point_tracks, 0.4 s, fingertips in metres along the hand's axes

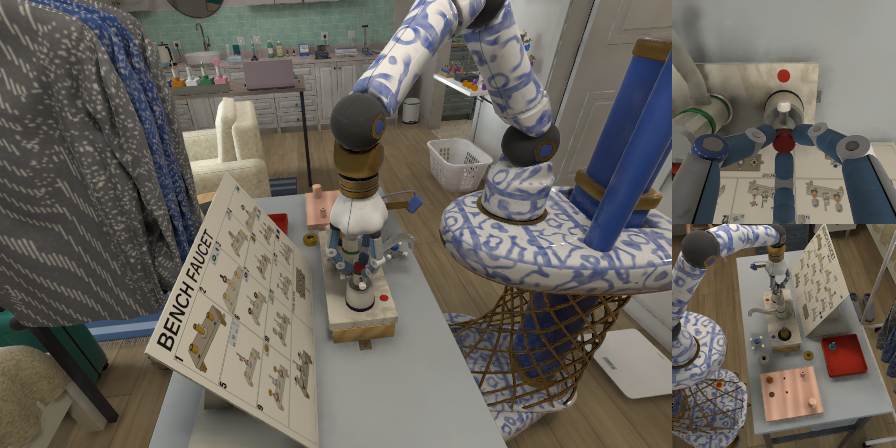R 42 72 585, 5 83 56, -41 53 -74, 19, tips 0 -17 147, 15 9 147, -15 9 146. Base. Camera 536, -4 -83 -56
0: (357.9, 205.3, 0.518)
1: (362.4, 257.0, 0.600)
2: (354.5, 270.7, 0.571)
3 thumb: (0.000, -0.017, 0.147)
4 index: (0.015, 0.009, 0.147)
5 middle: (-0.015, 0.009, 0.146)
base: (0.000, 0.000, 0.000)

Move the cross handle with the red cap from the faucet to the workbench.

0: (357.8, 201.3, 0.514)
1: (360.7, 256.7, 0.589)
2: (356.2, 264.5, 0.573)
3 thumb: (0.000, -0.011, 0.144)
4 index: (0.005, 0.003, 0.143)
5 middle: (-0.008, 0.005, 0.143)
